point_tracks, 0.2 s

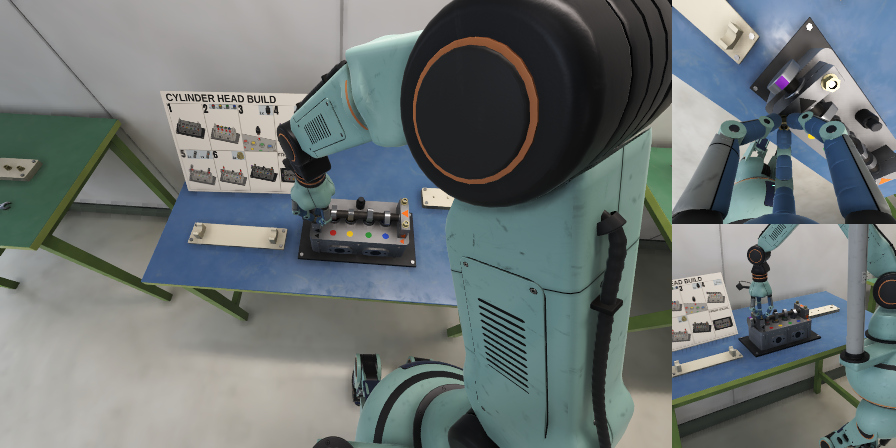R -49 -20 670, 1 49 87, 98 -16 8, 8, tips 0 -12 146, 10 6 147, -10 6 147. Base. Camera 736, 0 -49 -87
0: (311.3, 185.2, 0.566)
1: (309.7, 215.8, 0.669)
2: (320.8, 214.1, 0.671)
3: (0.000, -0.012, 0.146)
4: (0.010, 0.006, 0.147)
5: (-0.010, 0.006, 0.147)
base: (0.000, 0.000, 0.000)

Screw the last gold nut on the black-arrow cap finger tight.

0: (311.3, 185.1, 0.566)
1: (311.2, 214.6, 0.671)
2: (319.2, 215.3, 0.670)
3: (0.000, -0.003, 0.142)
4: (-0.001, 0.000, 0.140)
5: (0.001, 0.000, 0.141)
